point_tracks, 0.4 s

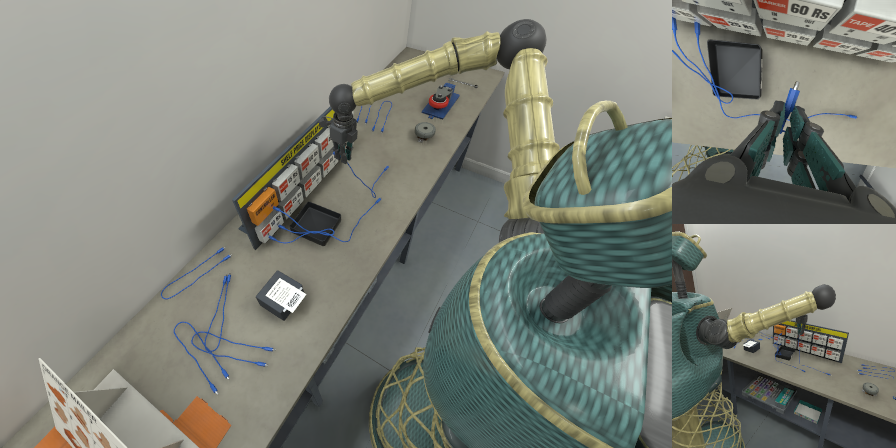R 25 -245 1202, 1 55 83, 64 -64 42, 11. Base. Camera 1912, -4 -59 -81
0: (342.2, 127.7, 1.102)
1: (339.3, 156.7, 1.195)
2: (344.7, 152.0, 1.208)
base: (0.000, 0.000, 0.000)

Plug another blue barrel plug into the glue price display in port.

0: (322.6, 153.4, 1.102)
1: (321.6, 180.4, 1.195)
2: (326.0, 176.1, 1.206)
